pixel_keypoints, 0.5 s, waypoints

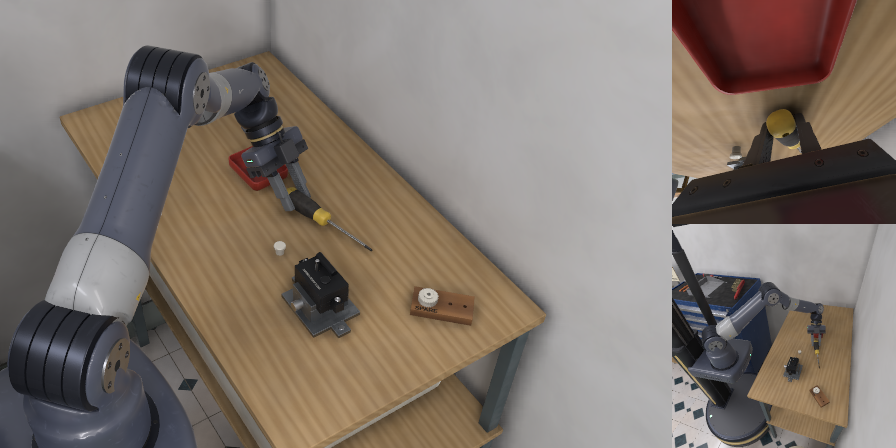R -74 -46 1440, 38 86 34, 66 -51 56, 33. Base. Camera 997, 4 -71 -70

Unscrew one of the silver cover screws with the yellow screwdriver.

R438333457448434471467416468 B500500500
